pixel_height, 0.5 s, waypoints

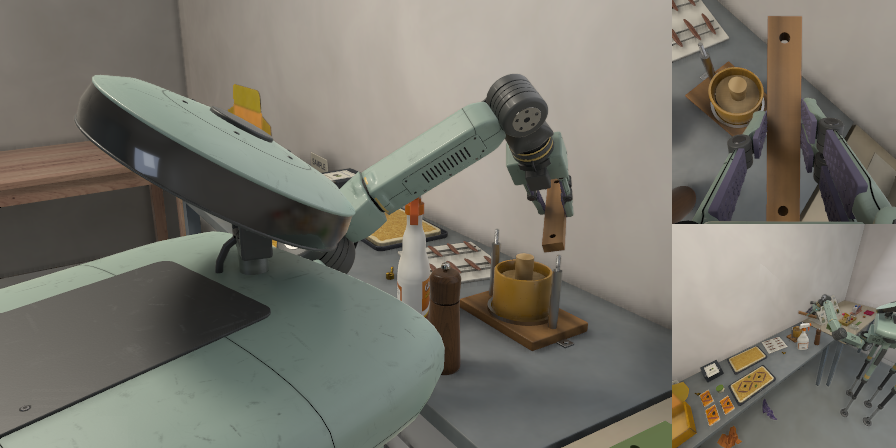R 361 337 1042, 43 76 49, 89 -26 -38, 31. Base. Camera 621, -1 33 94, 100 3 0

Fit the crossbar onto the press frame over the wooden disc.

R552201284500500500485 B528588500
